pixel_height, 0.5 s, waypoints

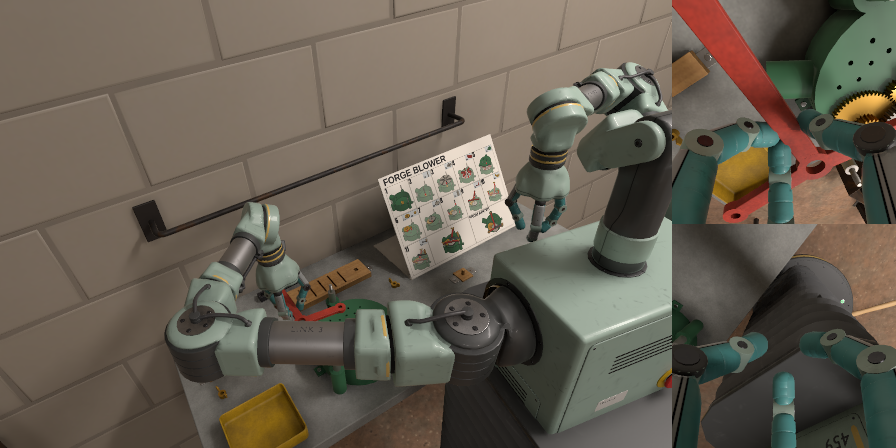R 340 557 693, 0 100 0, 65 0 -76, 29, tips 0 -23 146, 20 11 146, -20 11 146. L -173 720 671, 11 99 -5, 86 -7 51, 12, tips 0 20 147, 7 -9 143, -8 -9 143. Base. Camera 876, -6 59 81, 100 10 0

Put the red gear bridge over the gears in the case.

R531227320500500500499t500500500i500500500m500500500 L348298188500500494488t500486494i498506498m503507496 B500500500
